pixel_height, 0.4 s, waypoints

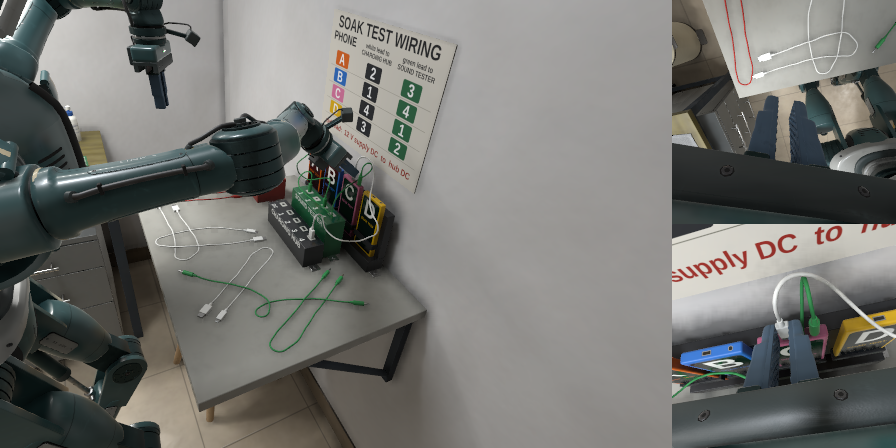R 91 394 842, 66 63 40, 52 1 -86, 11. L -355 294 860, 7 100 0, 9 0 -100, 13. Base. Camera 606, 8 55 83, 99 -14 0

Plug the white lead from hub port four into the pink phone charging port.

R350172205498500502490 L161101312 B500500500
